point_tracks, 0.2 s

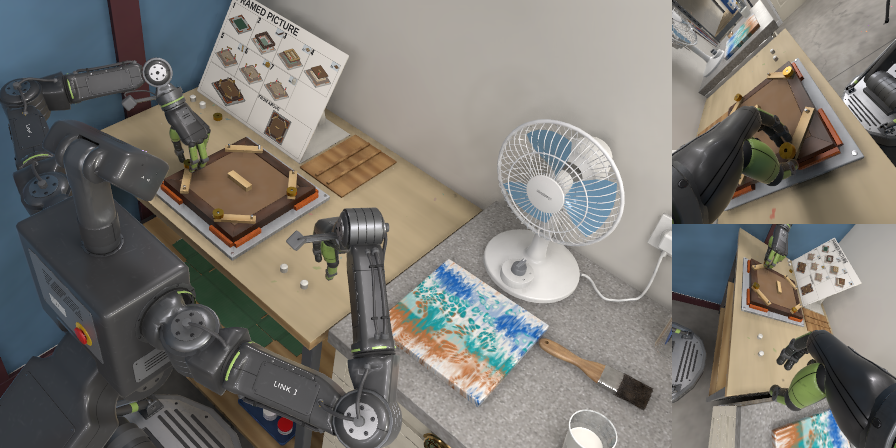R -18 76 1343, -8 71 70, -27 -69 67, 31, tips 15 24 124, 23 70 125, 6 70 125, -10 41 66, -21 39 59. L -355 -149 1723, -9 71 70, -77 -49 40, 26, tips 16 -26 124, 24 -67 125, 6 -67 125, -10 -41 58, -22 -40 53. Base. Camera 1191, 8 -71 -70
0: (329.9, 217.7, 1.259)
1: (328.8, 273.6, 1.326)
2: (321.7, 253.9, 1.360)
3: (0.015, 0.024, 0.124)
4: (0.023, 0.070, 0.125)
5: (0.006, 0.070, 0.125)
6: (-0.010, 0.041, 0.066)
7: (-0.021, 0.039, 0.059)
10: (184.6, 120.5, 1.639)
11: (180.8, 156.5, 1.732)
12: (194.1, 165.4, 1.713)
13: (0.016, -0.026, 0.124)
14: (0.024, -0.067, 0.125)
15: (0.006, -0.067, 0.125)
16: (-0.010, -0.041, 0.058)
17: (-0.022, -0.040, 0.053)
base: (0.000, 0.000, 0.000)

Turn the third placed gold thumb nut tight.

0: (329.8, 217.6, 1.258)
1: (328.7, 273.5, 1.325)
2: (321.6, 253.8, 1.359)
4: (0.024, 0.070, 0.125)
5: (0.006, 0.070, 0.126)
7: (-0.022, 0.039, 0.059)
10: (184.0, 120.4, 1.637)
11: (178.0, 158.7, 1.724)
12: (196.5, 162.9, 1.718)
15: (0.006, -0.068, 0.125)
16: (-0.010, -0.041, 0.063)
17: (-0.021, -0.040, 0.057)
